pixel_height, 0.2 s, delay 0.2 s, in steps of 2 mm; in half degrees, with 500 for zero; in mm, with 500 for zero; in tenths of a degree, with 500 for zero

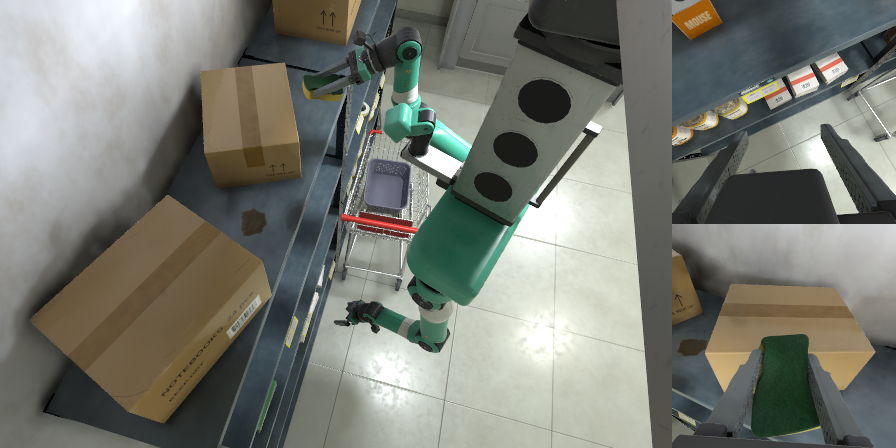R -22 810 875, -88 48 -6, -7 1 100, 47. L 80 1678 555, -39 88 28, 58 0 81, 80. Base. Camera 2661, 3 87 50, 100 -3 0

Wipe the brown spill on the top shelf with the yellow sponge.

R317084925500500500498 L343312492500500500500 B484604442
